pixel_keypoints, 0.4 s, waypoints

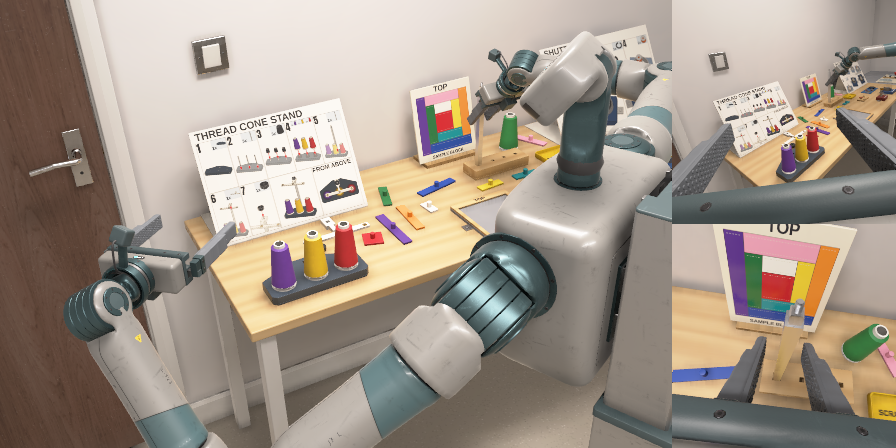R 399 -296 2036, -24 33 91, 90 -28 34, 44. L -237 5 1210, 32 -43 84, 94 9 -32, 128. Base. Camera 1019, -6 -85 -52

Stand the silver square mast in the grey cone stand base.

R660311504637344507644341501 L318555500396509500318498500 B500500500
